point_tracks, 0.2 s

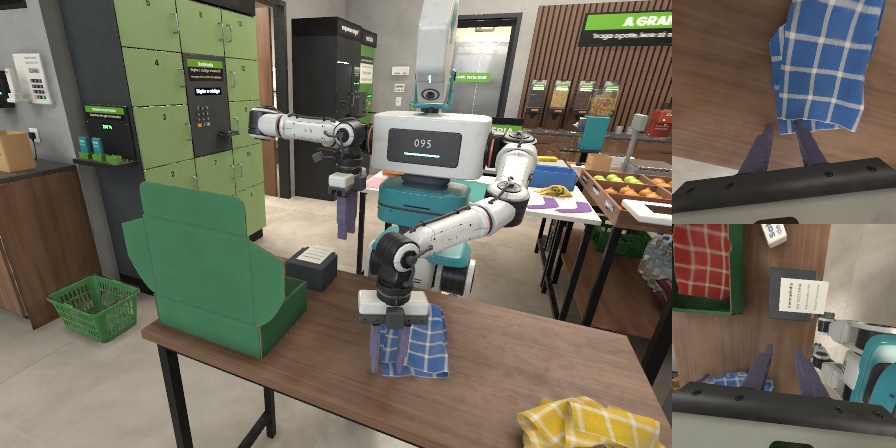R 28 20 980, -2 93 36, 46 -31 83, 40. L 105 291 747, -2 93 36, 100 2 0, 40. Base. Camera 558, 2 -93 -36
0: (346.9, 187.5, 0.937)
1: (340.5, 234.2, 0.956)
2: (350.2, 226.9, 1.005)
10: (390.4, 315.2, 0.704)
11: (400.4, 364.4, 0.747)
12: (371.4, 363.8, 0.747)
base: (0.000, 0.000, 0.000)

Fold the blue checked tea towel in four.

10: (390.4, 315.5, 0.704)
11: (399.1, 364.7, 0.748)
12: (372.6, 364.1, 0.748)
